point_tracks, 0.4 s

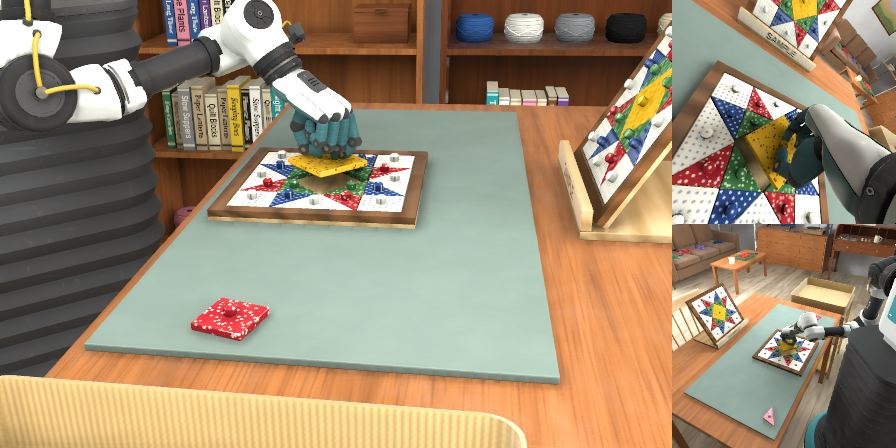R -13 -91 1139, 3 92 39, 91 14 -39, 3, tips 18 33 106, 19 58 108, 6 44 65, -10 41 58, -21 41 52. Base. Camera 414, -3 -92 -39
0: (323.5, 79.7, 1.092)
1: (319.2, 160.2, 1.143)
2: (333.4, 161.8, 1.134)
3: (0.018, 0.033, 0.106)
4: (0.019, 0.058, 0.108)
5: (0.006, 0.044, 0.065)
6: (-0.010, 0.041, 0.058)
7: (-0.021, 0.041, 0.052)
base: (0.000, 0.000, 0.000)

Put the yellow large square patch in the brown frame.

0: (322.6, 80.4, 1.096)
1: (319.1, 160.6, 1.147)
2: (331.7, 162.1, 1.139)
3: (0.018, 0.035, 0.105)
4: (0.019, 0.054, 0.106)
6: (-0.010, 0.042, 0.057)
7: (-0.021, 0.040, 0.053)
